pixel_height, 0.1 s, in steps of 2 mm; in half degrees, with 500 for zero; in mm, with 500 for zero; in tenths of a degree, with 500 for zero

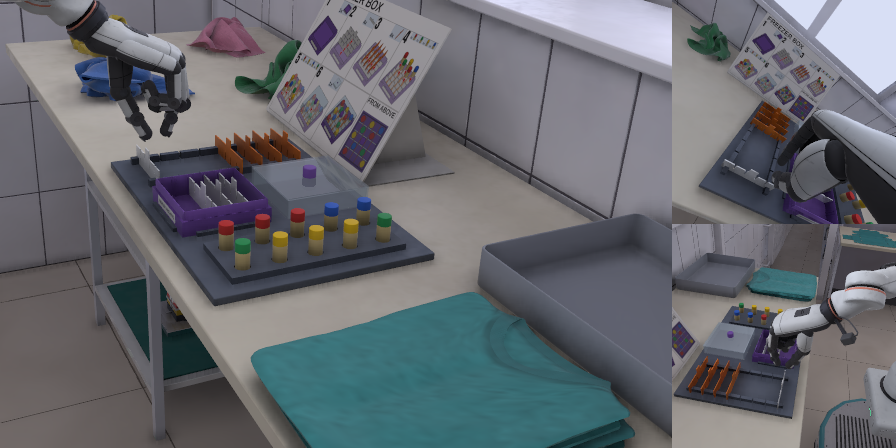R -264 494 1348, 9 100 3, 91 -9 40, 1, tips 21 50 176, 23 83 179, 9 62 105, -14 57 94, -31 57 83. Base. Camera 1460, 2 43 90, 100 -5 0

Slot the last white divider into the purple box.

R146130475501499502501t500500500i500500500m500500500r500500500l500499501 B500500500
